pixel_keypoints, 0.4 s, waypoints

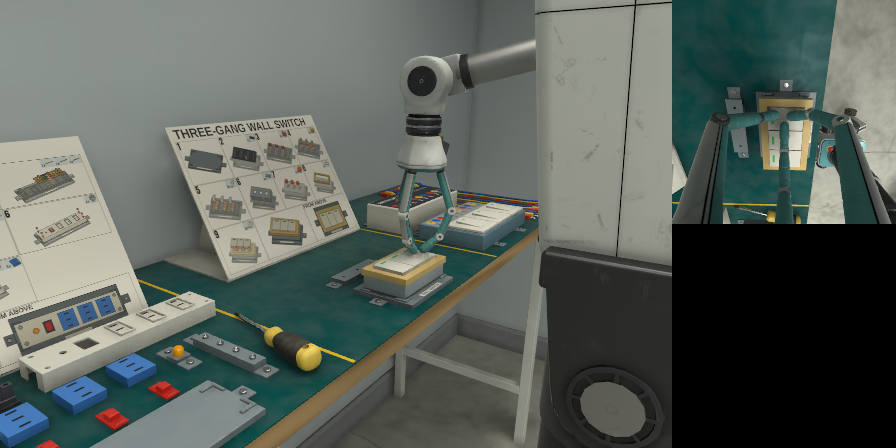R 144 43 954, -1 96 28, 41 26 -87, 11, tips 0 -15 197, 9 6 197, -8 5 197. Base. Camera 359, 1 -96 -27

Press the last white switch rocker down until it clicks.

R582452503574544504585554499t500501502i502500502m497501502
